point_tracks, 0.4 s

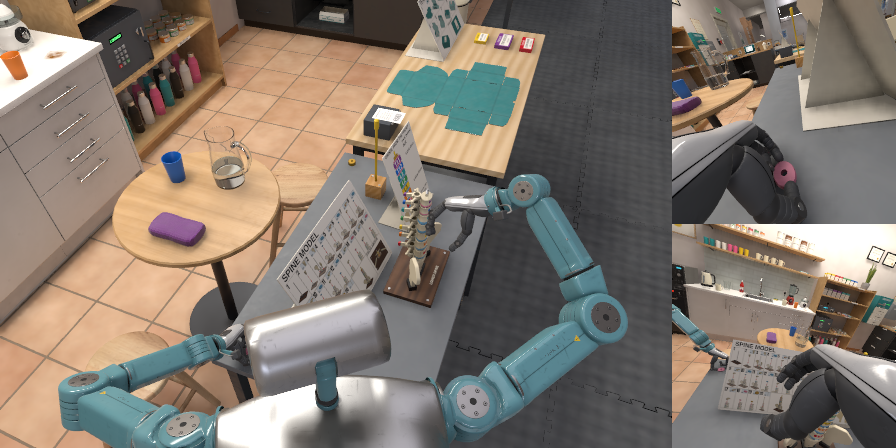R 244 32 1178, -37 81 45, -68 -57 47, 48, tips 15 15 125, 24 78 126, 6 78 125. L -234 356 1443, 47 63 62, -3 71 -70, 20, tips 17 -22 107, 17 -69 108, 6 -44 70. Base. Camera 1988, -4 -70 -71
0: (466.7, 192.9, 1.124)
1: (453.0, 245.4, 1.162)
2: (430.1, 228.2, 1.194)
3: (0.015, 0.015, 0.125)
4: (0.024, 0.078, 0.126)
5: (0.006, 0.078, 0.125)
10: (226.1, 328.3, 1.369)
11: (250.7, 356.0, 1.429)
12: (252.8, 343.4, 1.457)
13: (0.017, -0.022, 0.107)
14: (0.017, -0.069, 0.108)
15: (0.006, -0.044, 0.070)
base: (0.000, 0.000, 0.000)

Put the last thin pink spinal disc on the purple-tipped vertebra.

0: (466.7, 192.9, 1.124)
1: (453.0, 245.4, 1.162)
2: (430.1, 228.3, 1.194)
10: (224.1, 320.8, 1.345)
11: (249.4, 347.3, 1.409)
12: (250.9, 339.4, 1.427)
13: (0.016, -0.025, 0.105)
14: (0.018, -0.065, 0.106)
15: (0.006, -0.044, 0.066)
